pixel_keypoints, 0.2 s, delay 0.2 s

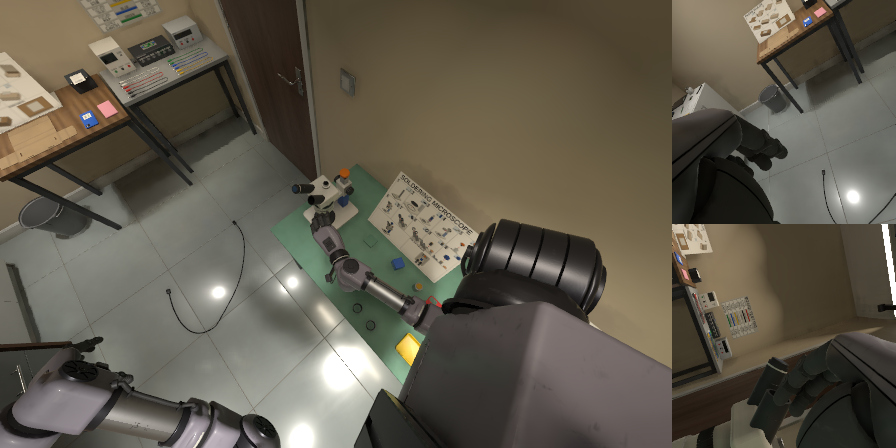R -42 8 840, 1 -50 86, -69 -62 -36, 50, tips 15 14 124, 23 79 126, 5 79 125, -14 79 122, -35 80 110. L -482 292 494, 0 41 91, 84 49 -22, 96, tips 15 12 123, 26 -105 124, 5 -106 125, -16 -106 122, -40 -102 103. Base. Head -57 66. Camera 1057, 0 -41 -91

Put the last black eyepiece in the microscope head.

R513557534512537535498526537t500500500i500500500r500499500l500500500 L210717500291729500257679500 B500500500
